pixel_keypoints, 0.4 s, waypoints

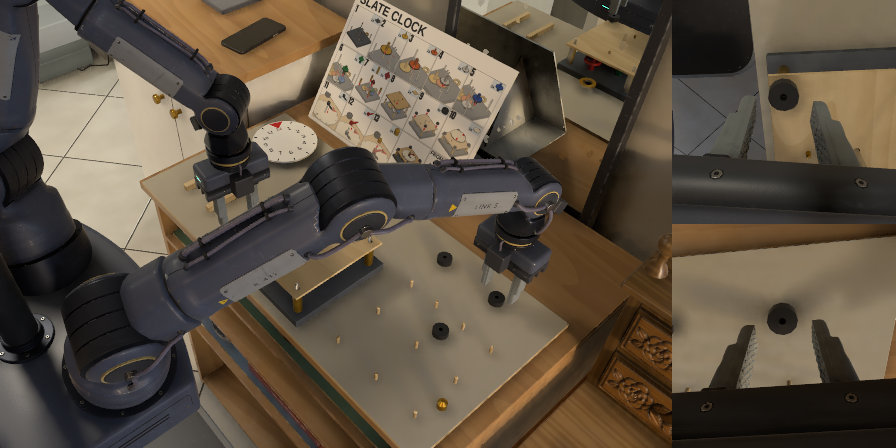R 275 104 1103, -1 70 71, 65 54 -53, 44. L -166 -17 1114, -1 70 71, 84 -39 39, 44. Base. Camera 914, 1 -70 -71

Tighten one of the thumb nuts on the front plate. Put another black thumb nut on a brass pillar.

R672537522645591520673624521 L395423521 B500500500
